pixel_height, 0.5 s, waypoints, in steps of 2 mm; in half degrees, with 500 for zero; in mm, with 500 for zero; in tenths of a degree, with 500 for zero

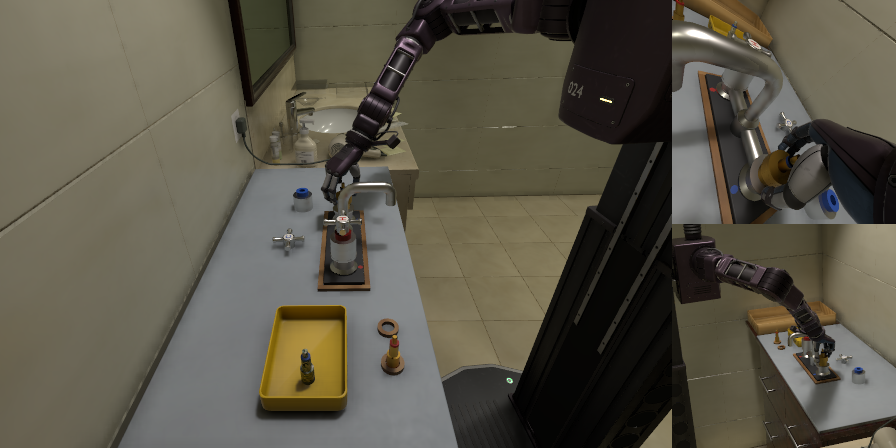R 5 407 754, 0 100 0, -83 0 -56, 46, tips 13 10 104, 20 68 105, 5 69 105, -8 34 55, -18 33 50. Base. Camera 1321, -2 54 84, 100 3 0

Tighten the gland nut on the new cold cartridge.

R343195457500505500485t500506500i500492500m501491500l500500500 B500500500
